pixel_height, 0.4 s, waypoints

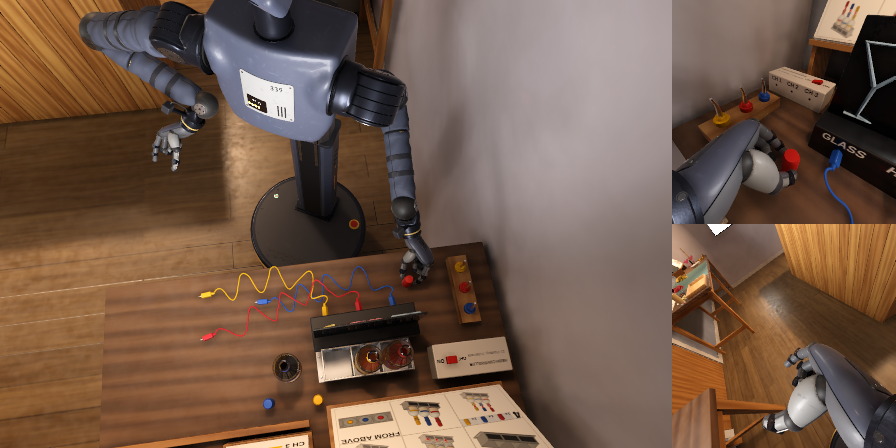R -480 1186 632, -26 57 -78, -78 35 51, 53, tips 15 0 124, 15 93 125, 6 43 74, -10 40 66, -22 39 59. L 243 1310 319, -30 77 -57, -88 0 47, 12, tips 15 -28 125, 15 -66 126, 6 -44 74, -10 -40 66, -21 -39 59. Base. Camera 1350, 2 94 35, 100 -2 0

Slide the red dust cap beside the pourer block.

R164161164500500500499t500500500i500500500r500500500l500500500 L413273053500496500488t501491498i501509498m500500495r500500495l501500497 B500500500
